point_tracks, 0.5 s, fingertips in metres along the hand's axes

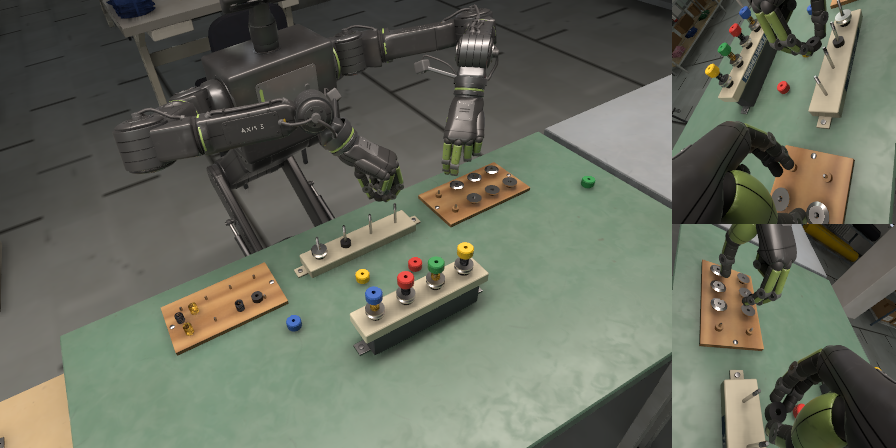R 85 -61 990, 10 73 68, 99 1 -17, 14, tips 15 32 124, 24 61 125, 7 60 125, -10 43 56, -22 42 51. L 252 -135 1072, 11 67 73, 29 -72 63, 40, tips 15 -19 124, 23 -74 126, 7 -74 126, -10 -40 66, -21 -39 60. Base. Camera 743, -10 -74 -67
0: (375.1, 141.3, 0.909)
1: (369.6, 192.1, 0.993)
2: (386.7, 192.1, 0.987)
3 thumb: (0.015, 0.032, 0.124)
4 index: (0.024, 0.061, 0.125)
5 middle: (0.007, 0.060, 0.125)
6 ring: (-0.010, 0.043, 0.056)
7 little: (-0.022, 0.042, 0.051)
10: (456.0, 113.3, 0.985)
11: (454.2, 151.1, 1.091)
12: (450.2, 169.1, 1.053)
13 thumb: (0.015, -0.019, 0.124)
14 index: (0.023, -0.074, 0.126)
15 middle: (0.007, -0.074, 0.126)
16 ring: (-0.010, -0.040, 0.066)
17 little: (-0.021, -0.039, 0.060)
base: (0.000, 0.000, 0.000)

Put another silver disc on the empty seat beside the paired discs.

0: (365.5, 146.2, 0.902)
1: (364.3, 197.0, 0.985)
2: (374.6, 197.0, 0.982)
3 thumb: (0.018, 0.048, 0.119)
4 index: (0.022, 0.051, 0.121)
5 middle: (0.006, 0.054, 0.123)
7 little: (-0.022, 0.041, 0.051)
10: (455.2, 113.3, 0.984)
11: (453.6, 151.0, 1.090)
12: (449.5, 169.3, 1.053)
13 thumb: (0.015, -0.019, 0.125)
17 little: (-0.021, -0.040, 0.059)
